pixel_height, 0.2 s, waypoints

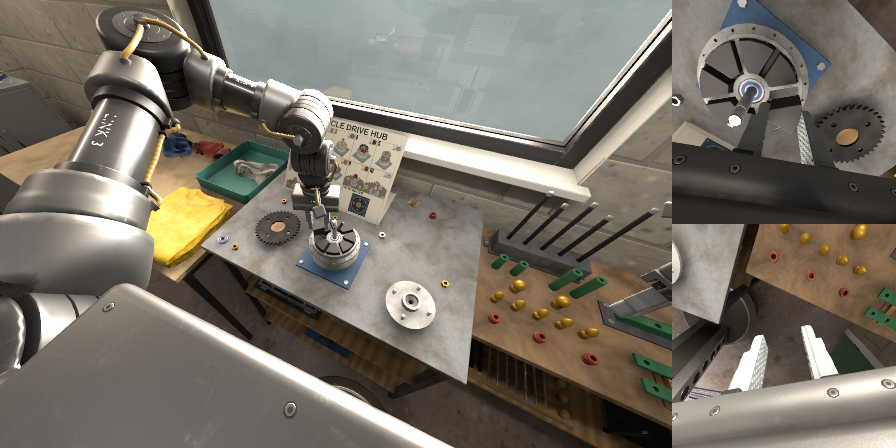R 477 354 136, 0 100 0, 98 0 18, 39. L -47 461 403, 0 100 0, -100 0 8, 32. Base. Head 22 49. Camera 605, 0 75 66, 100 0 0

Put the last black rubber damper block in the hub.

R635305251 L318226133500499500468 B500500500
